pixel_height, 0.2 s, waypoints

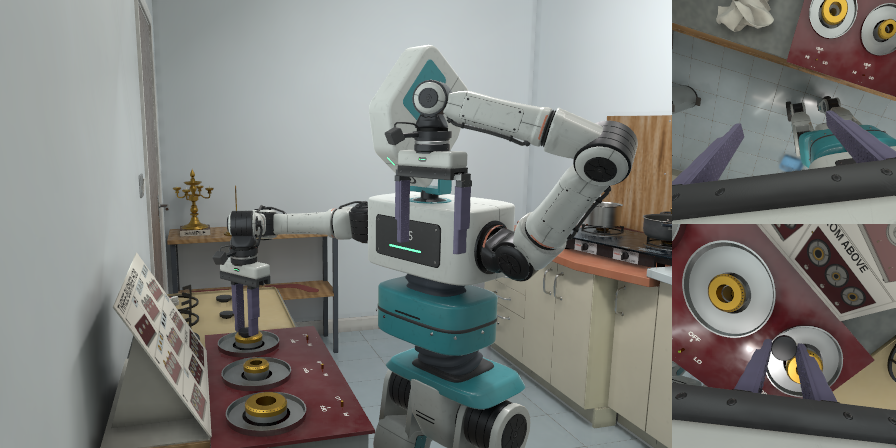R -220 499 1365, 0 100 1, -78 0 63, 38. L 173 222 1064, 0 100 -1, -63 1 78, 128. Base. Camera 638, 0 18 98, 100 1 0

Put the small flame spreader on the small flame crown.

R250335139499500500495 L429240415500500500500 B500500500
